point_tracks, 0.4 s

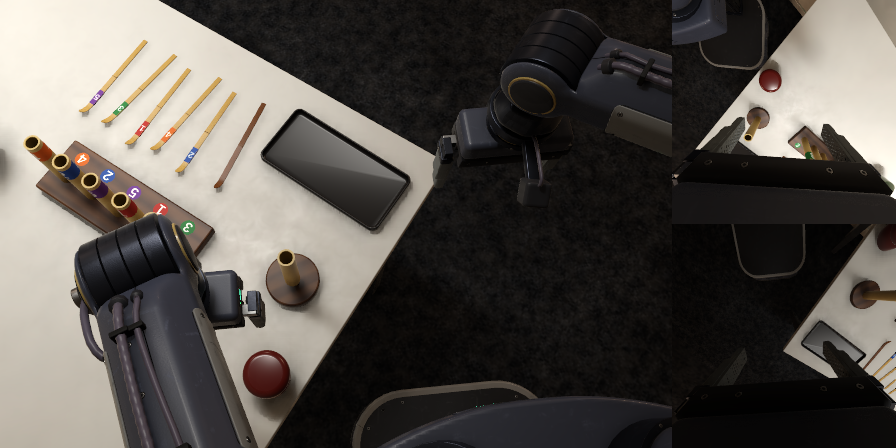R 185 -62 710, 0 33 94, -100 9 -3, 110. L -145 108 644, 0 33 94, -100 9 -3, 110. Camera 901, 0 -33 -94
0: (516.1, 122.7, 0.597)
1: (540.5, 166.7, 0.712)
2: (434.3, 176.2, 0.708)
10: (174.1, 298.3, 0.531)
11: (143.4, 326.7, 0.642)
12: (262.0, 315.4, 0.646)

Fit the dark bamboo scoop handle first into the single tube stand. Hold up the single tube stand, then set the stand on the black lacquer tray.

0: (509.2, 122.2, 0.601)
1: (528.1, 172.8, 0.715)
2: (431.3, 176.4, 0.710)
10: (175.6, 286.9, 0.540)
11: (153.3, 315.3, 0.652)
12: (254.0, 307.4, 0.655)
